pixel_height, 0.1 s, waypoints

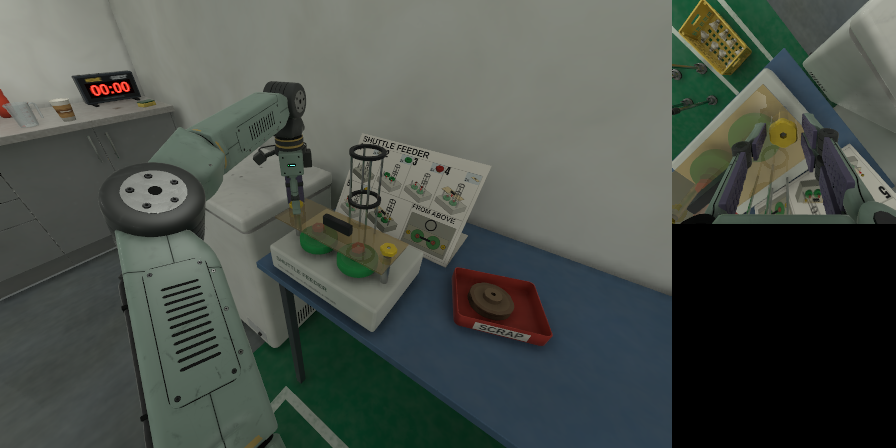R -104 370 598, 1 100 0, -15 0 99, 44. Base. Camera 515, 0 59 80, 100 0 0

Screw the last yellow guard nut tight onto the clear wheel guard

R295201145500447500500 B499500500
